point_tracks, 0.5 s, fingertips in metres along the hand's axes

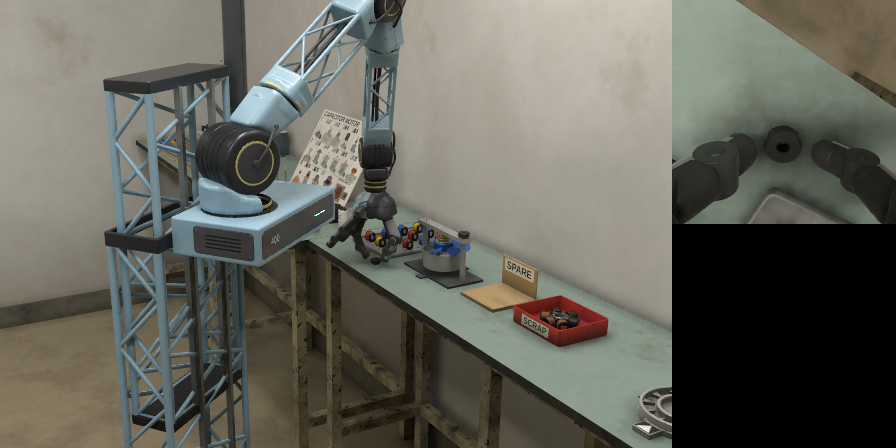R 106 77 2317, 1 95 30, -84 -16 53, 37, tips 0 -31 176, 30 125 157, 0 30 177, -30 125 157. Base. Camera 793, -1 -96 -30
0: (374.3, 209.0, 2.281)
1: (383.3, 253.4, 2.302)
2: (365.1, 249.7, 2.332)
3 thumb: (0.000, -0.031, 0.176)
4 index: (0.030, 0.125, 0.157)
5 middle: (0.000, 0.030, 0.177)
6 ring: (-0.030, 0.125, 0.157)
base: (0.000, 0.000, 0.000)

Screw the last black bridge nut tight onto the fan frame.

0: (374.3, 213.1, 2.285)
1: (382.0, 257.1, 2.308)
2: (366.6, 254.0, 2.333)
3 thumb: (0.000, -0.026, 0.174)
4 index: (0.030, 0.122, 0.159)
5 middle: (0.000, 0.021, 0.175)
6 ring: (-0.030, 0.123, 0.159)
